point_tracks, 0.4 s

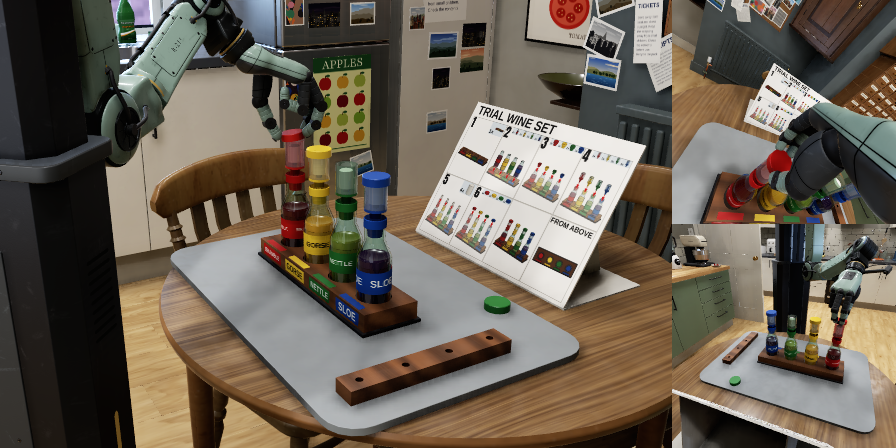R -79 -171 1345, 14 92 37, 97 -20 14, 33, tips 20 28 148, 31 81 150, 7 81 149, -13 51 67. Base. Camera 576, 0 -94 -35
0: (279.8, 60.5, 1.300)
1: (276.2, 130.3, 1.341)
2: (305.3, 124.8, 1.349)
3: (0.020, 0.028, 0.148)
4: (0.031, 0.081, 0.150)
5: (0.007, 0.081, 0.149)
6: (-0.013, 0.051, 0.067)
base: (0.000, 0.000, 0.000)

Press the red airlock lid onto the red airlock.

0: (287.4, 61.5, 1.304)
1: (283.2, 130.3, 1.344)
2: (304.3, 127.7, 1.350)
3: (0.023, 0.067, 0.134)
4: (0.028, 0.060, 0.143)
5: (0.007, 0.063, 0.142)
6: (-0.013, 0.051, 0.068)
